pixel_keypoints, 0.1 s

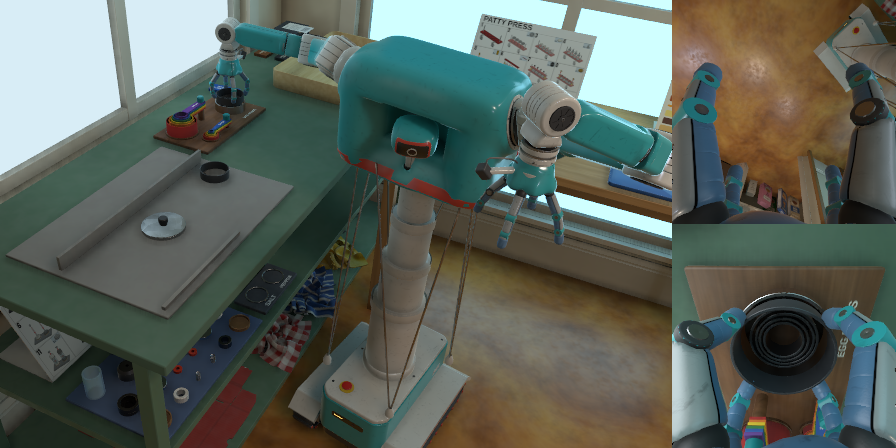R -354 -434 2141, -8 81 59, 36 57 -74, 87, tips 0 -51 123, 51 0 123, 0 49 123, -49 0 123. L 314 -3 1109, -7 81 58, -83 -37 41, 126, tips 0 73 123, 73 0 123, 0 -73 123, -73 0 123. Base. Camera 987, 7 -81 -58

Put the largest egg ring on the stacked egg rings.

R393258503391300500398318505t500509500i485499499m501486499r515499499 L697406500641473500720520500 B500500500
